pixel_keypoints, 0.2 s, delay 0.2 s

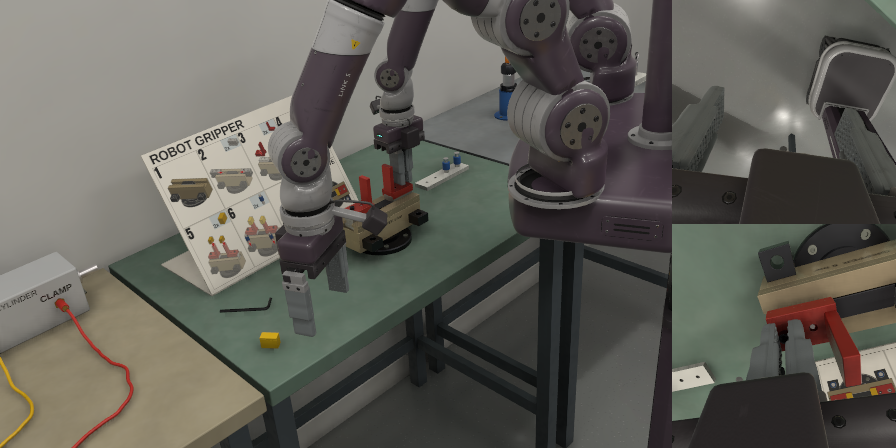R 139 -99 1506, 12 87 47, -80 37 -47, 9. L -19 108 981, 12 87 47, 42 -48 77, 94. Base. Camera 764, -12 -87 -47

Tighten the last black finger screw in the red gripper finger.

R560348500569426499561431502 L473503500503584500466654500 B500500500
